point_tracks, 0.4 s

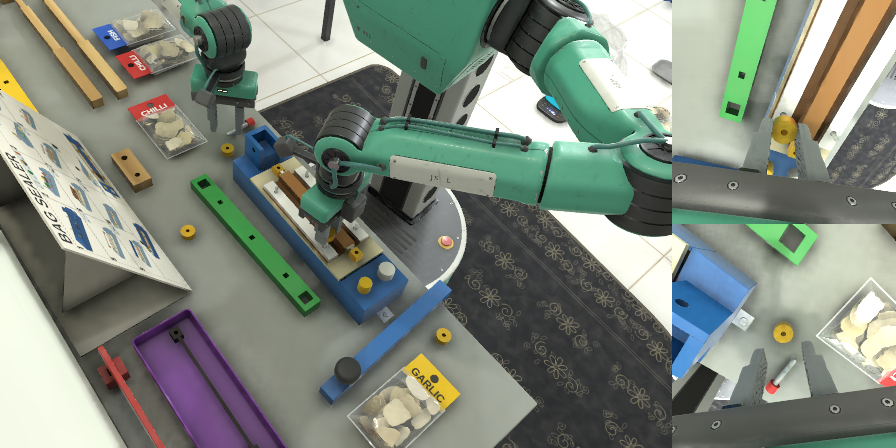R -208 -187 1072, -13 58 80, -99 -11 -8, 36. L -13 11 911, -12 58 80, 62 -58 52, 23. Base. Camera 854, 13 -58 -80
0: (223.6, 74.5, 0.975)
1: (240.2, 126.4, 1.074)
2: (210.6, 122.7, 1.069)
10: (336.6, 182.2, 0.814)
11: (335.5, 222.0, 0.922)
12: (318.7, 237.7, 0.899)
base: (0.000, 0.000, 0.000)

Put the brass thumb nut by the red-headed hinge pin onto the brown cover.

0: (224.0, 86.0, 0.996)
1: (240.1, 136.1, 1.094)
2: (211.1, 132.3, 1.090)
10: (336.7, 181.9, 0.814)
11: (331.1, 225.8, 0.916)
12: (323.3, 233.2, 0.905)
